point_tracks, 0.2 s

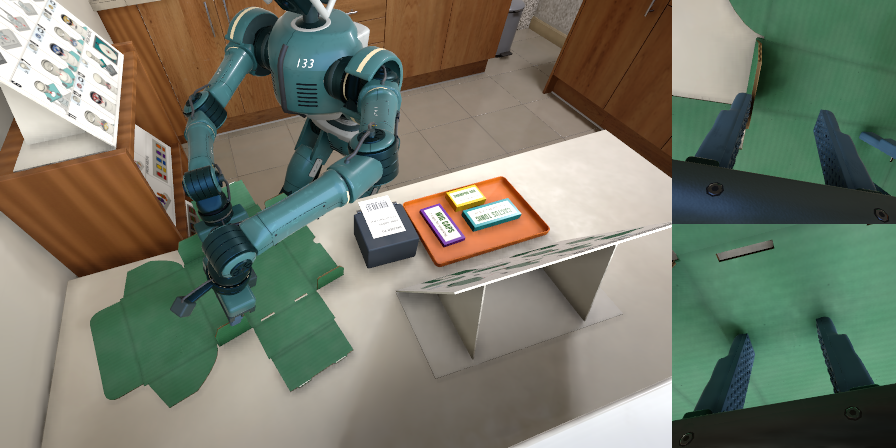R -229 80 849, 18 77 61, 84 -45 31, 50. L -206 157 688, -24 57 79, -54 -75 38, 50. Base. Camera 717, -4 -63 -78
0: (218.6, 216.9, 0.776)
1: (224.1, 263.9, 0.838)
2: (251.5, 249.8, 0.860)
10: (228.0, 277.1, 0.594)
11: (219.7, 290.1, 0.702)
12: (235.4, 321.0, 0.675)
base: (0.000, 0.000, 0.000)

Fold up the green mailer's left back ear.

0: (220.0, 221.2, 0.785)
1: (225.7, 266.9, 0.848)
2: (252.6, 252.8, 0.870)
10: (227.4, 279.0, 0.612)
11: (215.7, 282.8, 0.721)
12: (231.4, 313.8, 0.704)
